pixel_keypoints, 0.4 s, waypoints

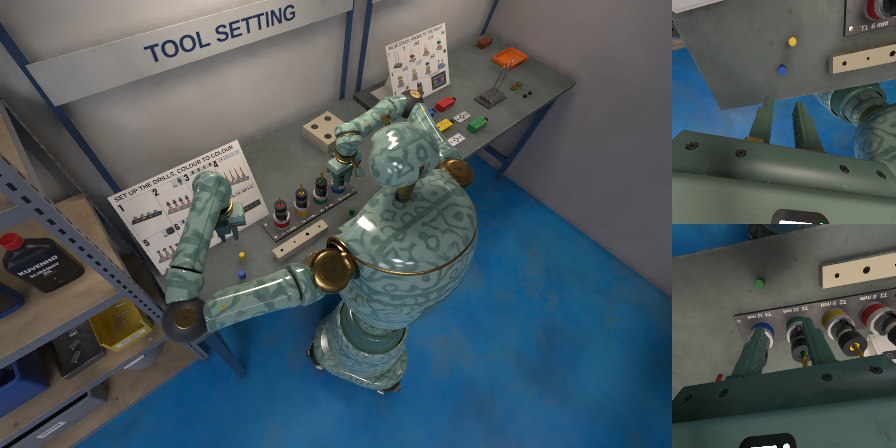R 19 -144 1164, -8 55 83, -73 53 -43, 44. L -300 35 948, -7 56 83, 96 -18 20, 24. Base. Camera 1069, 7 -55 -83

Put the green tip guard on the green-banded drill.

R520426567515448564517469559 L384480500401515500385519500 B500500500
